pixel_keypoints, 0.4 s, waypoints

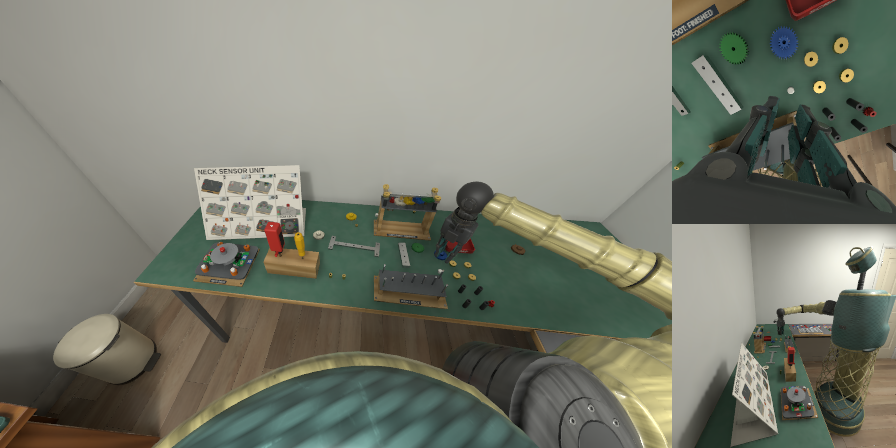R 374 97 764, 0 73 68, 68 50 -53, 25. Base. Head -24 44. Camera 726, 0 -72 -69

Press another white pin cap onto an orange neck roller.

R617526580600554571611565573 B500500500
